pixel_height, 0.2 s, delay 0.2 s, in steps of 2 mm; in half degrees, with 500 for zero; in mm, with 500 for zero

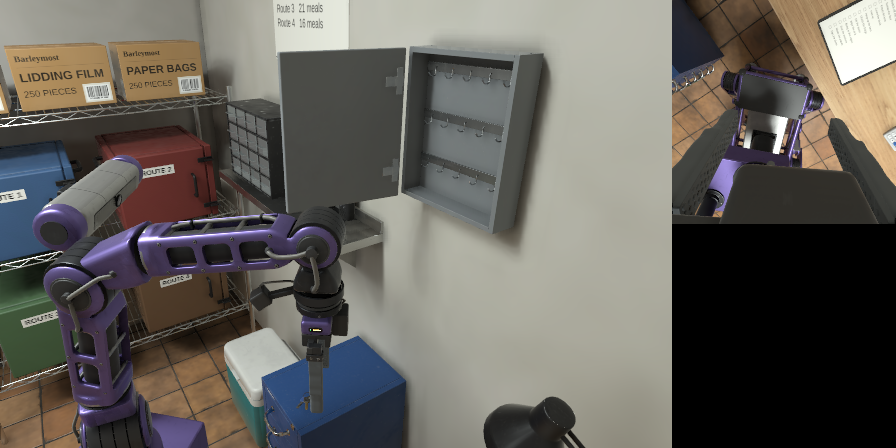R -26 507 523, -1 100 -1, -8 -1 -100, 80. Camera 1731, 0 42 91, 100 1 0

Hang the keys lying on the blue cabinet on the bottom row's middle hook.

R330374580501483500500
